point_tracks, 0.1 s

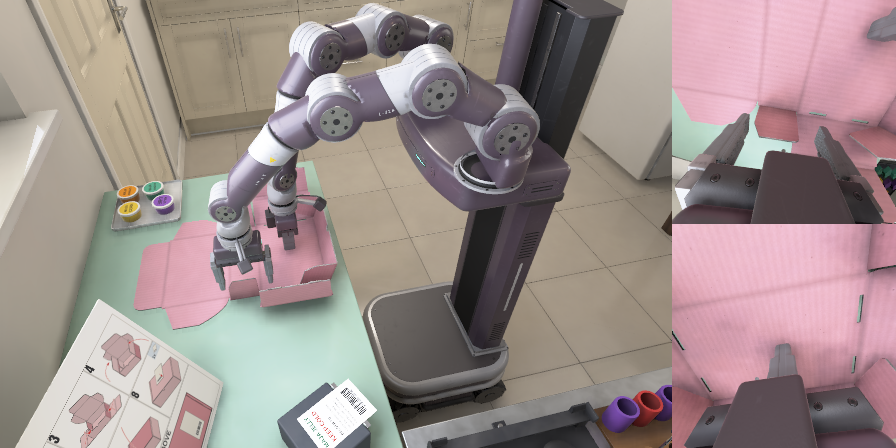R -120 52 1151, 3 73 68, -20 -66 72, 0. L -199 122 998, 3 73 68, 98 -14 11, 94. Base. Camera 833, -3 -73 -68
0: (283.0, 207.8, 1.069)
1: (288.7, 246.0, 1.144)
2: (287.8, 240.5, 1.158)
10: (235.8, 239.7, 0.916)
11: (271.0, 274.0, 1.004)
12: (219.3, 281.8, 0.992)
base: (0.000, 0.000, 0.000)

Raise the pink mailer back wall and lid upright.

0: (282.8, 210.5, 1.076)
1: (288.4, 248.4, 1.150)
2: (287.4, 242.9, 1.164)
10: (238.5, 244.6, 0.925)
11: (273.1, 278.2, 1.014)
12: (221.9, 286.0, 1.001)
